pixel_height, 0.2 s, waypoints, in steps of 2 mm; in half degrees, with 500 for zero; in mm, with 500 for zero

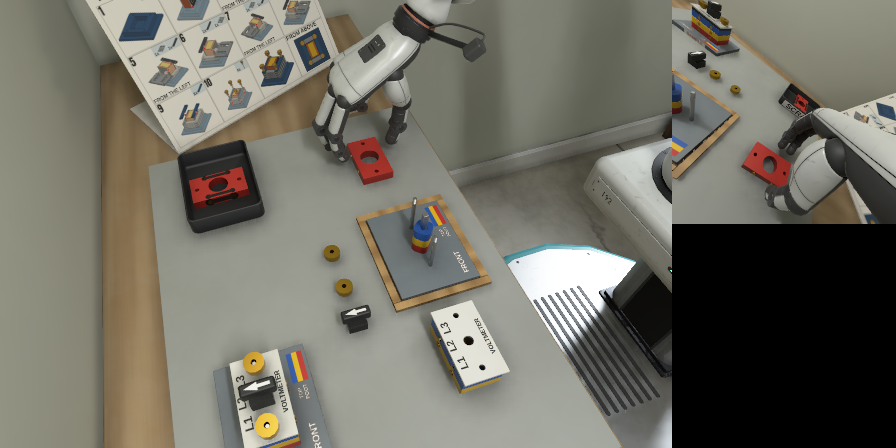R 26 573 621, 0 100 0, -95 0 -30, 70, tips 21 21 176, 34 112 178, 9 112 178, -14 57 93, -30 56 85. Camera 1426, -4 79 61, 100 5 0

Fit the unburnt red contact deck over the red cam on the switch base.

R365146419500501500501t500500500i500500500m500500499r500500500l500500499
